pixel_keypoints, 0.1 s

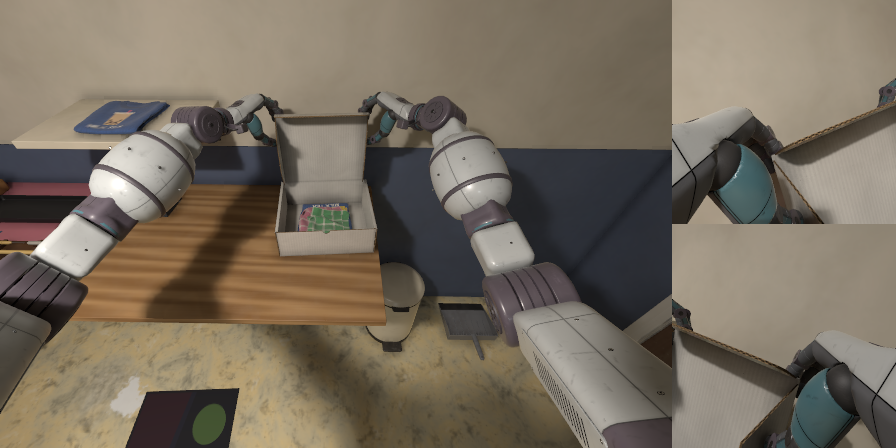R 94 -289 903, -50 30 81, -25 -95 19, 60, tips 21 18 153, 30 98 155, 6 98 154. L -180 -279 889, 44 25 86, -15 97 -21, 60, tips 21 -18 153, 30 -99 155, 6 -99 154. Base. Head 0 43. Camera 1504, 0 -73 -68

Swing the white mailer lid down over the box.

R557324492534375497528342491t502501500i501499500m500500500 L410327491436378496441344491t501499500i500501499m500500500 B500500500 E499500
